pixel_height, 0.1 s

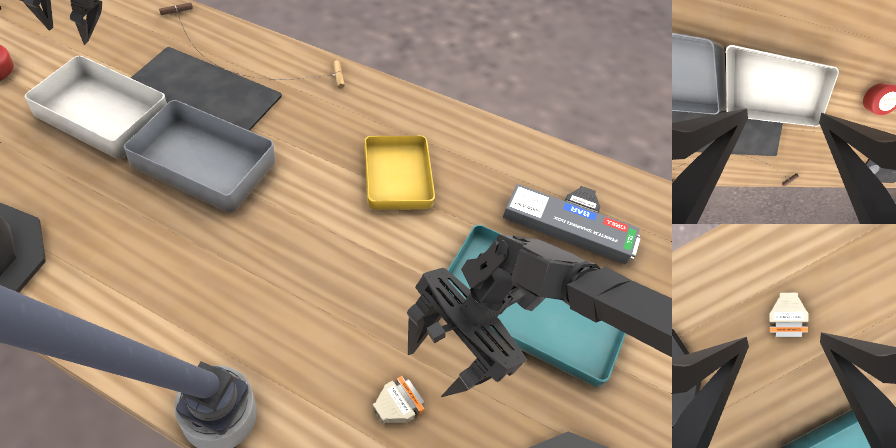R 126 759 346, -36 90 -24, -55 0 83, 66. L -425 636 870, -9 100 4, -91 -10 41, 66. Camera 838, 0 80 60, 100 0 0

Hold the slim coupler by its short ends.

R422379051499504503500 L067028202
